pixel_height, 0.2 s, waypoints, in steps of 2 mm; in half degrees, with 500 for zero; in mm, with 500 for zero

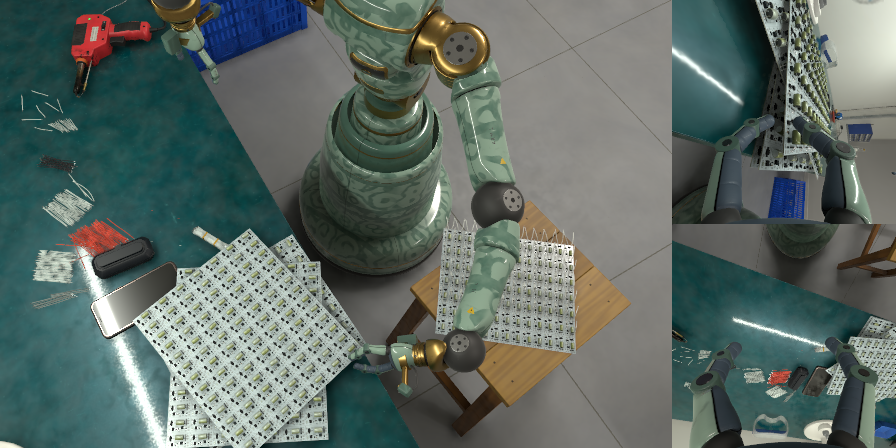R -223 756 637, 0 100 0, 78 0 -62, 68, tips 0 -40 97, 0 38 97. L 39 955 201, -93 36 -3, -34 -87 37, 14, tips 0 13 97, 0 -13 97. Camera 1738, 0 91 43, 100 0 0

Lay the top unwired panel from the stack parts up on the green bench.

R197081486500514500484t500508499i500490499 L350359391500500500501t500500500i500500500
